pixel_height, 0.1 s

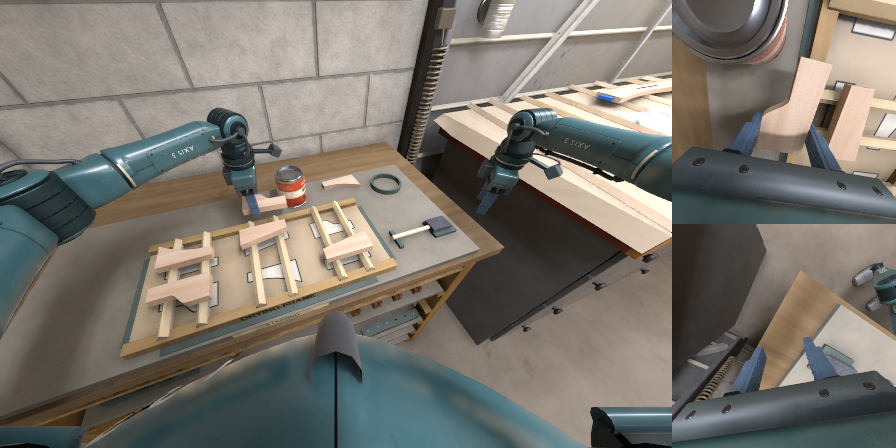R 399 398 465, 0 100 1, -45 1 -90, 53. L -221 400 466, 0 100 1, 28 1 -96, 57. Base. Head 0 46. Camera 484, 0 72 69, 100 0 0

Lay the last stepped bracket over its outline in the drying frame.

R482202086 L267204105499498499490 B500500500 E501500
